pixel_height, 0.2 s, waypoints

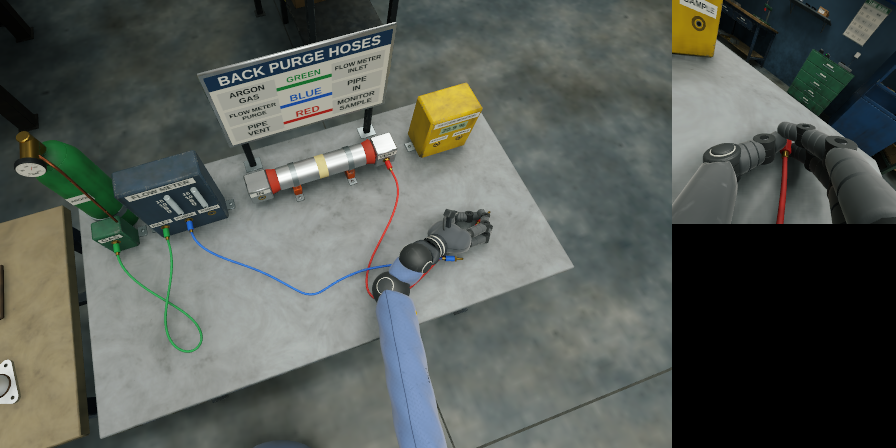R 382 972 421, 76 34 55, 65 -43 -63, 0, tips 0 -8 174, 15 1 174, -15 17 179. Base. Camera 992, -1 92 38, 100 1 0

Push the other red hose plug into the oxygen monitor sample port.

R480210053500483500500t500514493i500494497m500478491 B500501500
